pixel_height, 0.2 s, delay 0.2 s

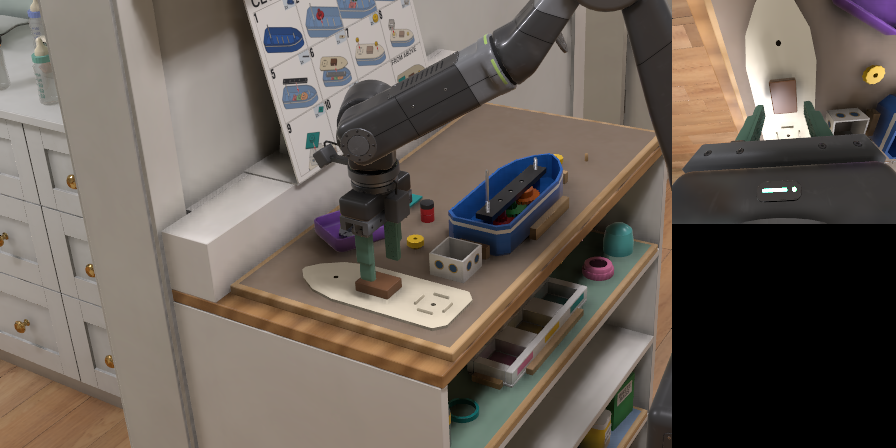R 0 788 1364, 1 100 0, 58 -1 82, 54. Base. Camera 857, -4 47 88, 100 8 0

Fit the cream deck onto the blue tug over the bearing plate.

R380264063500499500500 B500500500
